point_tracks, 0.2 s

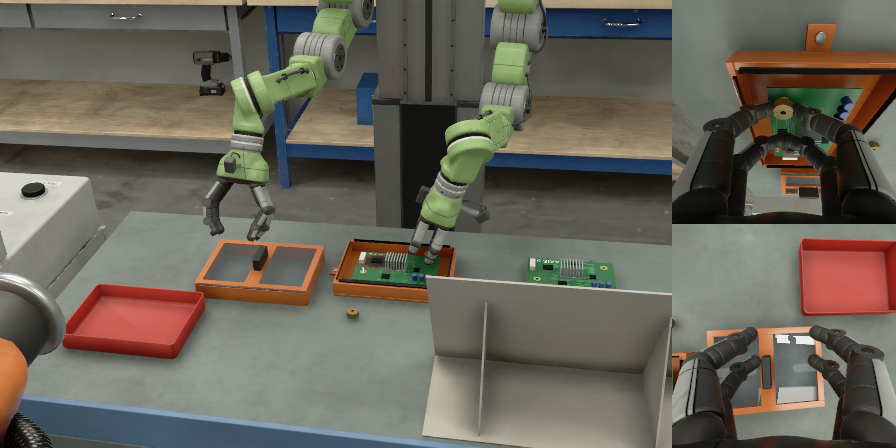R -187 12 1554, -14 99 8, -97 -15 18, 55, tips 19 -36 146, 18 36 147, -18 36 146, -18 -36 146. L 168 53 1629, -28 78 55, -23 51 -83, 15, tips 18 14 146, 18 -17 145, -18 -5 141, -18 6 141. Base. Camera 917, -5 -86 -50
0: (243.0, 165.8, 1.545)
1: (254.1, 232.5, 1.548)
2: (215.8, 226.5, 1.561)
3: (0.019, -0.036, 0.146)
4: (0.018, 0.036, 0.147)
5: (-0.018, 0.036, 0.146)
6: (-0.018, -0.036, 0.146)
10: (442.3, 201.3, 1.562)
11: (419.4, 254.9, 1.614)
12: (421.9, 245.4, 1.643)
13: (0.018, 0.014, 0.146)
14: (0.018, -0.017, 0.145)
15: (-0.018, -0.005, 0.141)
16: (-0.018, 0.006, 0.141)
base: (0.000, 0.000, 0.000)

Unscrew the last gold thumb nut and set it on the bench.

0: (243.0, 165.6, 1.545)
1: (254.3, 232.4, 1.548)
2: (215.8, 226.3, 1.561)
3: (0.019, -0.036, 0.147)
4: (0.018, 0.035, 0.147)
5: (-0.018, 0.035, 0.146)
6: (-0.018, -0.035, 0.146)
10: (442.4, 197.8, 1.574)
11: (423.0, 254.2, 1.615)
12: (419.8, 248.9, 1.632)
13: (0.018, -0.006, 0.137)
14: (0.018, 0.011, 0.132)
15: (-0.018, 0.011, 0.133)
16: (-0.018, -0.010, 0.133)
